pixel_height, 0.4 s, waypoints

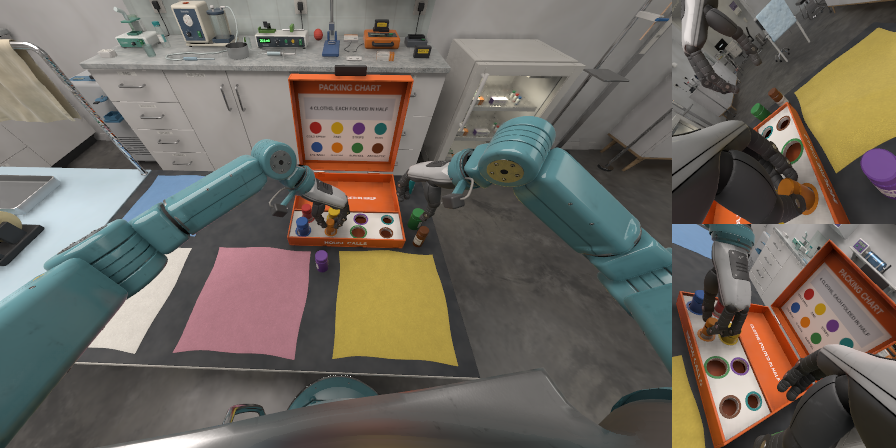R 174 371 342, 0 100 0, -47 0 88, 53, tips 15 13 124, 21 81 126, 4 81 125. L -13 451 355, -1 100 0, -99 -1 -16, 14, tips 15 -30 124, 22 -59 125, 4 -60 125. Base. Head -8 52. Camera 523, 0 79 62, 100 0 0

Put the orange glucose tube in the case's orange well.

R413205152500500500501t500500500i500500500m500500500 L330222071500500500499t500501500i500499500m500499500 B500500500
